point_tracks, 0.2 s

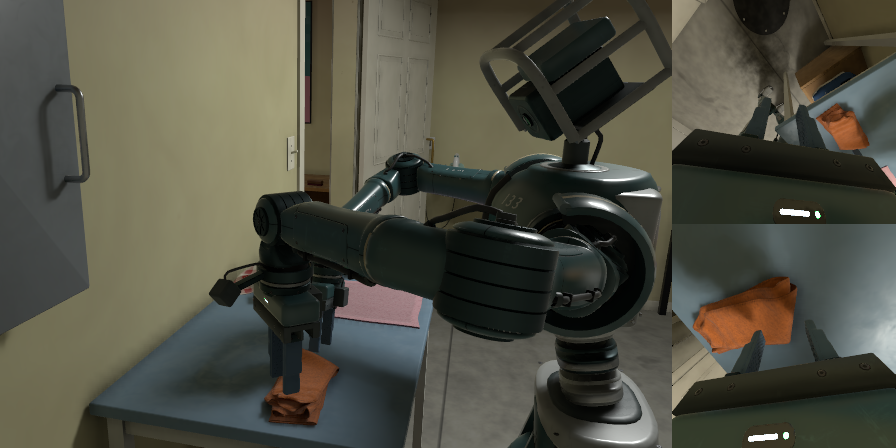R -30 233 1132, -9 100 5, 32 -2 95, 57. L -66 195 737, -3 97 25, -44 -24 86, 36. Base. Camera 561, 2 -97 -25
0: (324.8, 280.7, 1.127)
1: (312.6, 345.0, 1.096)
2: (326.2, 336.8, 1.169)
10: (284.0, 286.5, 0.707)
11: (275.7, 364.4, 0.761)
12: (291.6, 384.6, 0.713)
base: (0.000, 0.000, 0.000)

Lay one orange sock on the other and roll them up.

0: (322.8, 292.3, 1.131)
1: (310.5, 356.6, 1.101)
2: (324.2, 347.8, 1.173)
